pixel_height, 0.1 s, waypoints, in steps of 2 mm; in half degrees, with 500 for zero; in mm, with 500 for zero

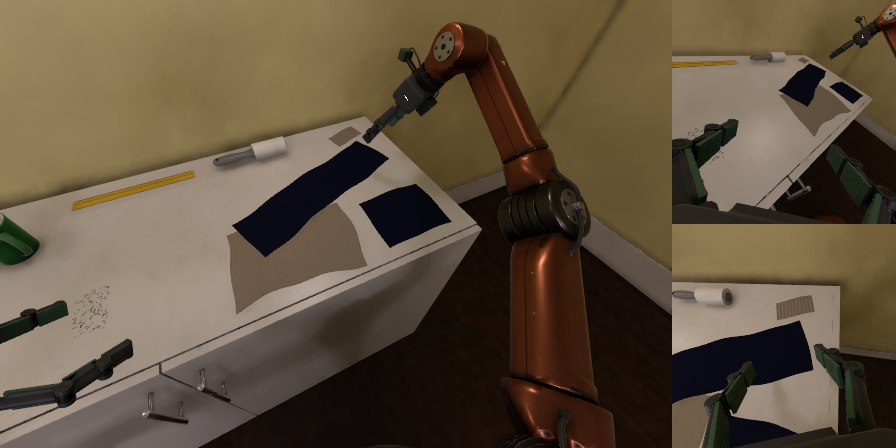R 123 412 681, -40 84 35, 66 1 75, 100. L -356 410 142, 37 53 76, 91 -6 -40, 138. Camera 1394, 0 77 64, 100 0 0

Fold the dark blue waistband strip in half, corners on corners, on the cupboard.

R379128488500500500493 L096325492500500500500
